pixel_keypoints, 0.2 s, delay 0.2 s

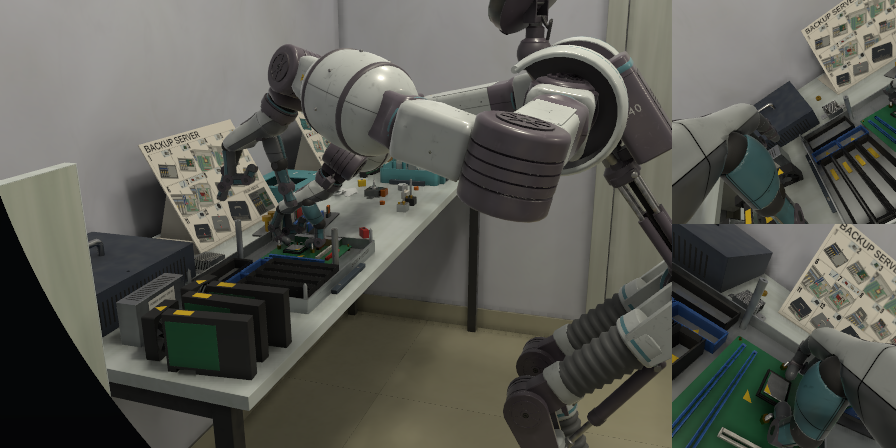R -90 54 1650, 1 95 30, -92 -10 38, 22, tips 24 28 133, 26 86 135, 8 54 85. L -148 -52 1267, 4 95 30, 92 8 -39, 85, tips 21 14 152, 22 -130 152, 9 -54 93. Base. Camera 1325, -4 -96 -29

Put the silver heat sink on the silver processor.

R460458499471531499453527500t500498500i498505500m500500507 L414360500445459499393453501t500500500m500500500 B500500500
